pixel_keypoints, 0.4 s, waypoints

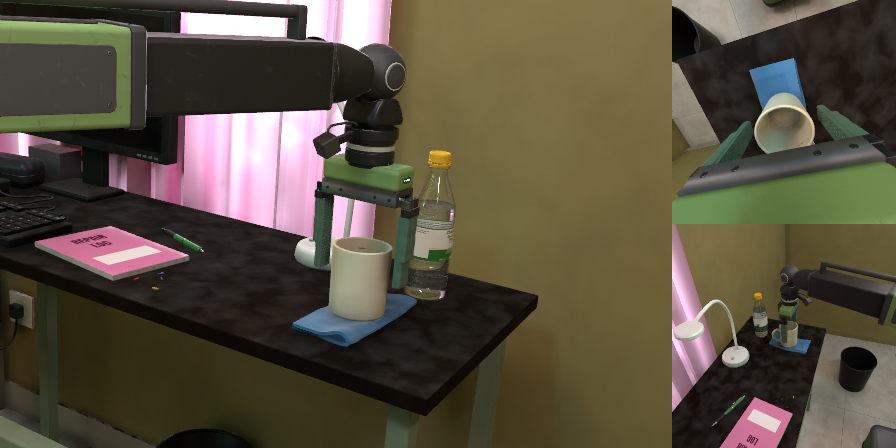R 32 58 1067, -7 96 28, -84 -21 50, 110. Camera 419, 8 -96 -27

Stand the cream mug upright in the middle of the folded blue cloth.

R534375487570525487486493487
